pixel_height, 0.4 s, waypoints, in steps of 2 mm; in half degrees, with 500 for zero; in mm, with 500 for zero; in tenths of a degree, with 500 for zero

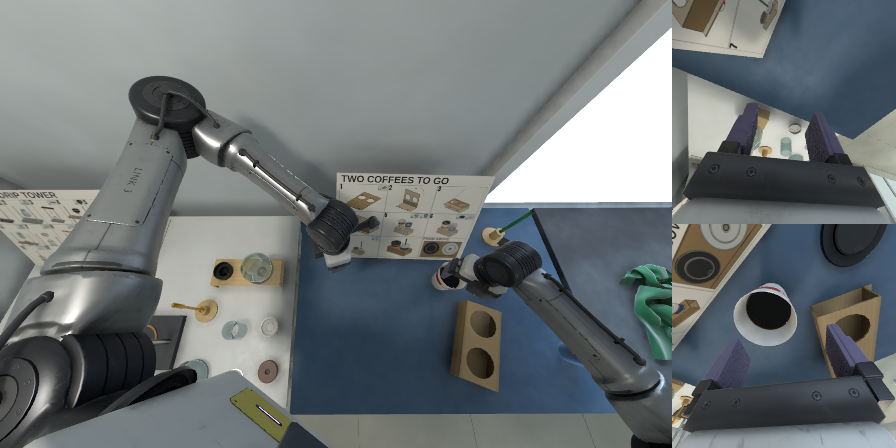R 348 609 126, 0 100 0, 85 0 -53, 94. L -5 543 178, 0 100 0, 29 0 -96, 60. Base. Camera 1522, 0 90 44, 100 0 0

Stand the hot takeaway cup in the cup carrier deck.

R465281456 L333255489500500500500 B512508532
